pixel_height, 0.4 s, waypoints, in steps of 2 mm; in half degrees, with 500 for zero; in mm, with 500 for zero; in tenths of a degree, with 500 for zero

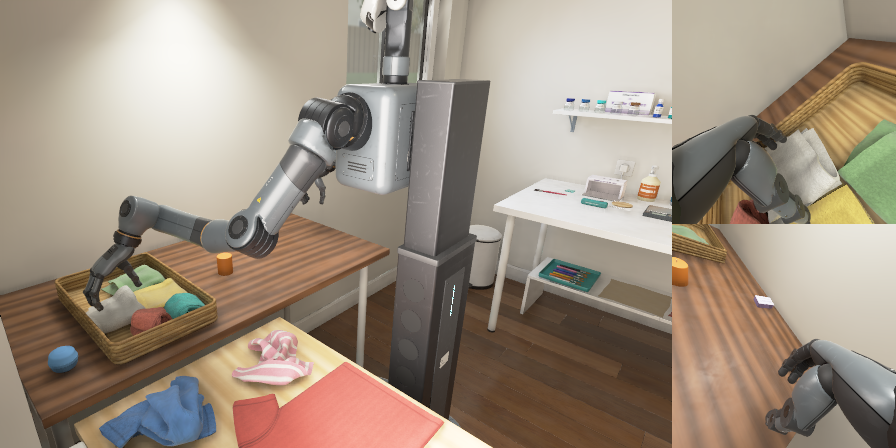R -79 492 1530, 6 100 -2, -96 7 28, 50, tips 17 14 124, 27 80 125, 6 80 125, -16 80 121. L -559 563 952, 9 99 11, 70 -14 70, 91, tips 16 7 123, 28 -100 125, 6 -101 124, -17 -100 121. Base. Camera 1378, 1 36 93, 100 -2 0

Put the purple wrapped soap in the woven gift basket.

R312199443500500500501t500500500i500500500m500500500r500499500 L113272435496516505501t500499500i500501500m500501500r500501500 B500500500
